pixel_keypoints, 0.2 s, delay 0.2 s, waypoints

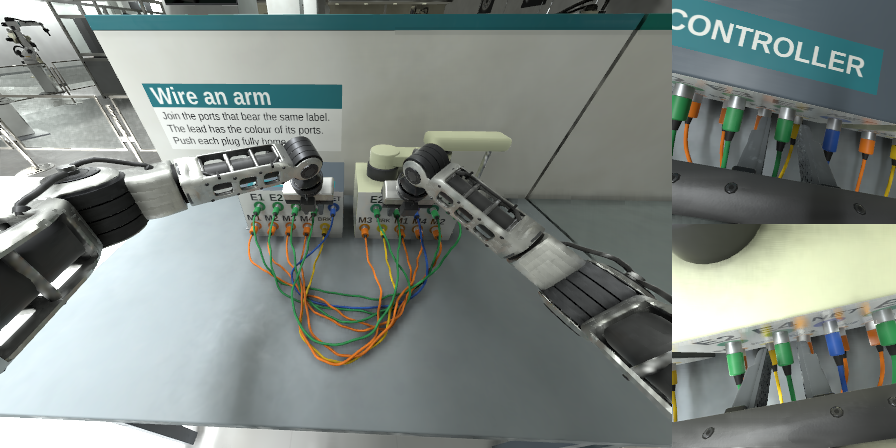R 164 -33 598, 2 34 94, 100 2 -3, 28. L -60 -38 604, 1 39 92, 100 2 -2, 28. Base. Head 3 40. Camera 490, 0 -77 -64

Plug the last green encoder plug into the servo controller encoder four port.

R596438336566477369587477369 L451430334473474367452473368 B500500500 E499500
